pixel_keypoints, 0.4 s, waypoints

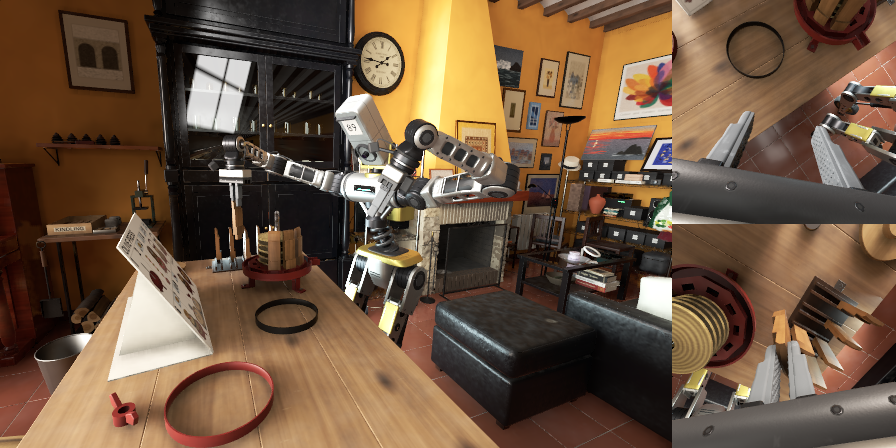R -363 -77 1135, -2 98 19, -90 -10 42, 10. L 105 -37 798, -44 82 37, 41 -18 89, 62. Base. Camera 425, 2 -98 -20

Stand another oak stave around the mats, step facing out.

R408395426410449425409449431 L564415500 B500500500
